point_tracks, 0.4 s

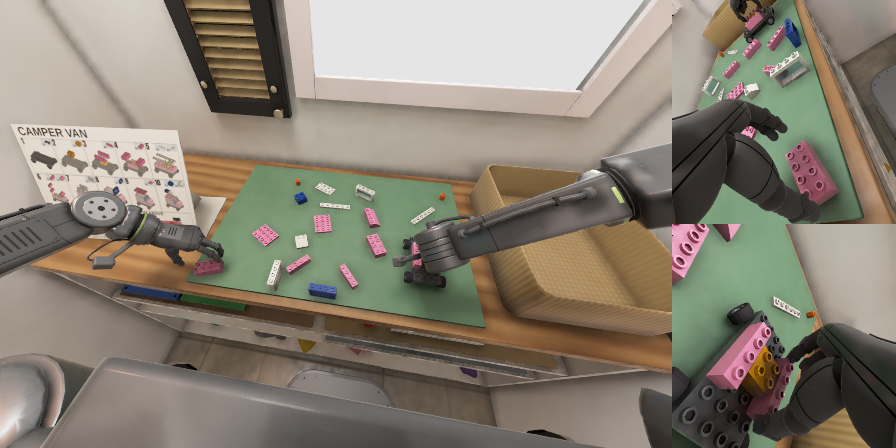R 247 76 547, 40 63 67, 17 -77 62, 39, tips 12 4 104, 12 74 105, 5 38 53, -9 36 47, -19 35 43. L -327 86 539, 0 62 78, -98 14 -11, 74, tips 13 4 104, 20 -83 105, 5 -83 105, -8 -34 56, -18 -33 50. Base. Head 8 51. Camera 539, 0 -62 -78
0: (430.0, 223.3, 0.468)
1: (437.4, 264.7, 0.529)
2: (434.7, 244.1, 0.566)
3: (0.012, 0.004, 0.104)
4: (0.012, 0.074, 0.105)
5: (0.005, 0.038, 0.053)
6: (-0.009, 0.036, 0.047)
7: (-0.019, 0.035, 0.043)
10: (170.3, 229.0, 0.445)
11: (178.2, 262.1, 0.534)
12: (219.5, 255.7, 0.544)
13: (0.013, 0.004, 0.104)
14: (0.020, -0.083, 0.105)
15: (0.005, -0.083, 0.105)
16: (-0.008, -0.034, 0.056)
17: (-0.018, -0.033, 0.050)
base: (0.000, 0.000, 0.000)
head: (0.148, 0.895)

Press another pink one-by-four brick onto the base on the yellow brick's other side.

0: (428.4, 228.4, 0.480)
1: (435.4, 265.5, 0.546)
2: (433.6, 250.4, 0.573)
3: (0.015, 0.038, 0.098)
4: (0.016, 0.039, 0.098)
6: (-0.008, 0.036, 0.047)
7: (-0.018, 0.034, 0.043)
10: (170.2, 229.0, 0.445)
11: (178.1, 262.1, 0.533)
12: (219.4, 255.8, 0.544)
13: (0.013, 0.004, 0.105)
14: (0.020, -0.083, 0.106)
16: (-0.009, -0.034, 0.055)
17: (-0.017, -0.033, 0.051)
head: (0.146, 0.895)
